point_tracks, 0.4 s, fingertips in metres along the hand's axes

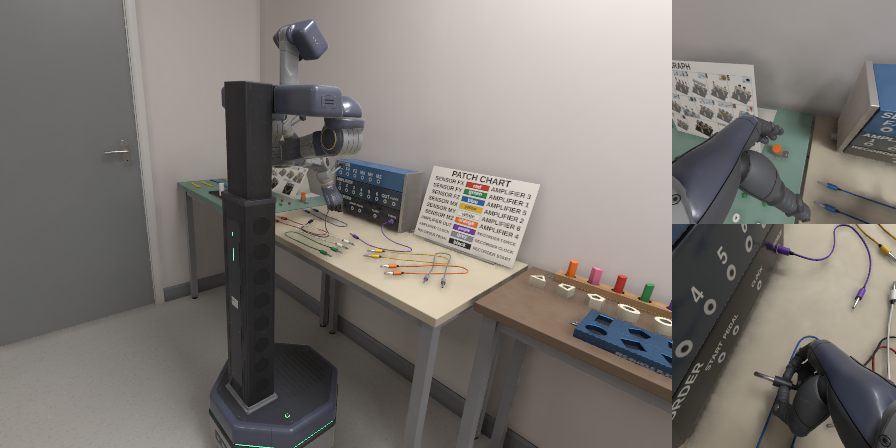R -3 -73 1678, -5 57 82, 55 70 -46, 1, tips 17 36 105, 18 59 107, 7 45 63, -10 44 56, -22 42 50. L -167 -328 1793, 31 95 5, -21 11 -97, 96, tips 15 12 123, 21 -106 124, 4 -106 125, -13 -107 122, -28 -104 102. Base. Camera 496, 6 -95 -30
0: (335.6, 191.1, 1.579)
1: (333.1, 206.0, 1.682)
2: (335.6, 209.1, 1.673)
3 thumb: (0.017, 0.036, 0.105)
4 index: (0.018, 0.059, 0.107)
5 middle: (0.007, 0.045, 0.063)
6 ring: (-0.010, 0.044, 0.056)
7 little: (-0.022, 0.042, 0.050)
10: (294.5, 134.9, 1.787)
11: (298.3, 157.1, 1.736)
12: (305.3, 158.6, 1.849)
13 thumb: (0.015, 0.012, 0.123)
14 index: (0.021, -0.106, 0.124)
15 middle: (0.004, -0.106, 0.125)
16 ring: (-0.013, -0.107, 0.122)
17 little: (-0.028, -0.104, 0.102)
base: (0.000, 0.000, 0.000)

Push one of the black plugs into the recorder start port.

0: (343.6, 194.7, 1.617)
1: (340.8, 209.0, 1.721)
2: (343.1, 211.9, 1.712)
3 thumb: (0.020, 0.048, 0.099)
4 index: (0.020, 0.048, 0.101)
7 little: (-0.021, 0.041, 0.051)
10: (294.7, 135.0, 1.788)
11: (298.5, 157.2, 1.737)
12: (305.5, 158.7, 1.850)
